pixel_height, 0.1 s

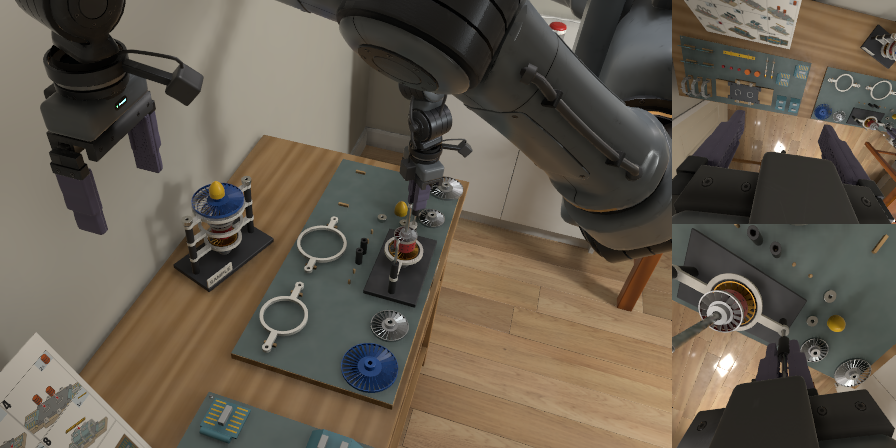R 204 893 1048, 0 100 0, -37 0 93, 15. L -210 417 499, 0 100 0, 32 0 95, 94. Base. Camera 1042, 2 68 73, 100 -3 0

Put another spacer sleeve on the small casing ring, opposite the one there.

R415208125500499500485 L120187625 B500500500
